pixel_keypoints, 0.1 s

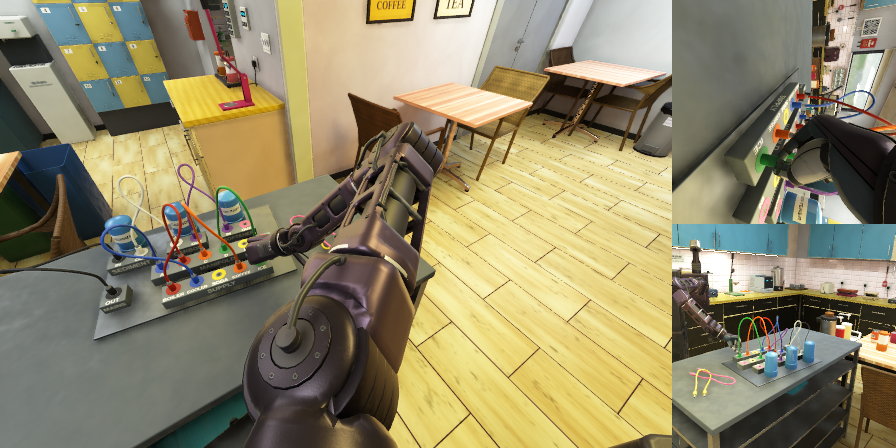R -200 82 704, -31 12 94, -90 27 -33, 0, tips 10 35 104, 13 52 105, 6 37 55, -8 34 49, -18 34 45. Base. Head -86 41. Camera 594, 0 -75 -66

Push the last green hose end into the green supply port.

R426547509428546508421550508t504507499i501490498m500500501r500502501l500500501 B500500500
